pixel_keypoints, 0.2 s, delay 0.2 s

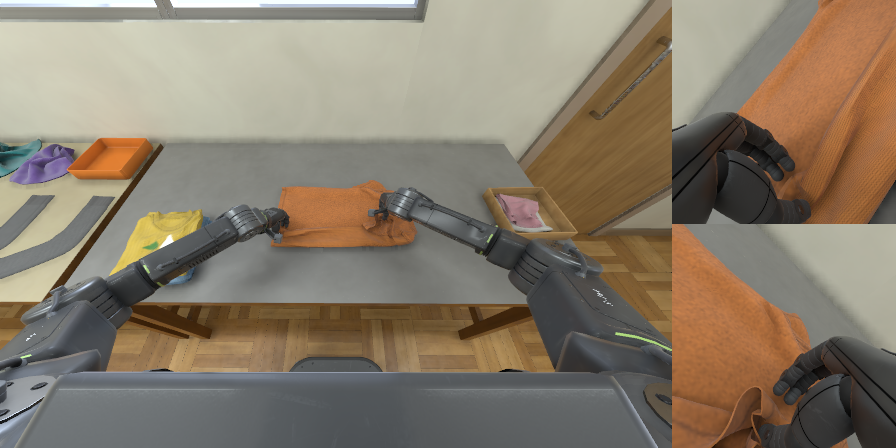R 159 -37 758, 0 53 85, 0 -85 53, 26, tips 12 20 105, 18 59 105, 3 59 105, -11 59 103, -23 61 92. L -173 18 722, 2 54 84, -31 81 -50, 26, tips 13 -20 105, 18 -59 105, 3 -59 105, -11 -59 102, -23 -61 92. Base. Head 0 54. Camera 1406, 0 -58 -82

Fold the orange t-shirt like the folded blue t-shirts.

R553447502545488511544466510t500495500i500505500m500504500r500505500l499505500 L435474498444513508450491507t500505500i500496500m500496500r500495500l500495500
